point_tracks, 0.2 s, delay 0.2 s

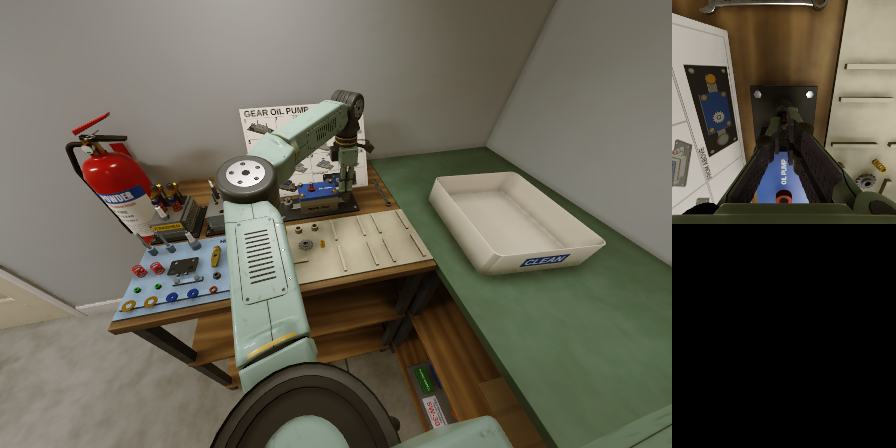R 30 -130 752, 0 71 70, 22 68 -70, 6. Camera 512, 0 -71 -70
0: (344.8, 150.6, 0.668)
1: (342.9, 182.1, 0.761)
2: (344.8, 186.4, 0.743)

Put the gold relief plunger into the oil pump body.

0: (344.8, 152.7, 0.673)
1: (342.9, 183.7, 0.766)
2: (344.8, 188.1, 0.747)
